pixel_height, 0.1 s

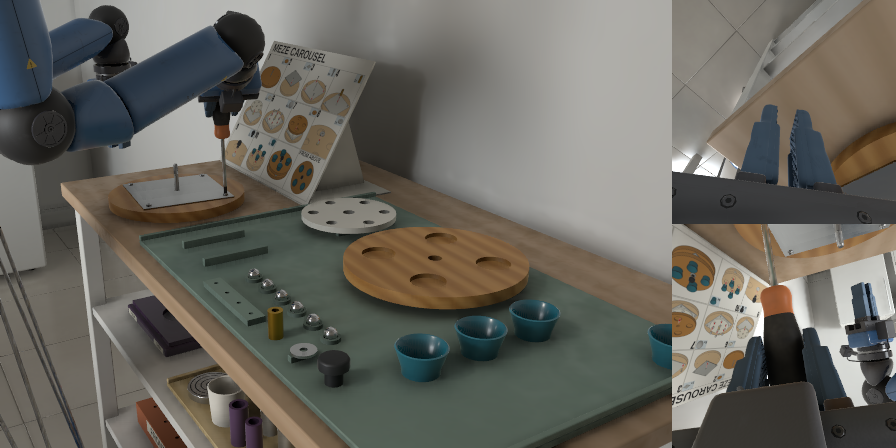R -192 246 1275, -25 57 79, -95 1 -30, 32. L -431 357 1486, 0 100 0, 94 0 -34, 14. Base. Camera 429, 0 34 94, 100 0 0

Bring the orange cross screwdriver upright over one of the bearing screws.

R220107181499504501468 L118140072 B500500500
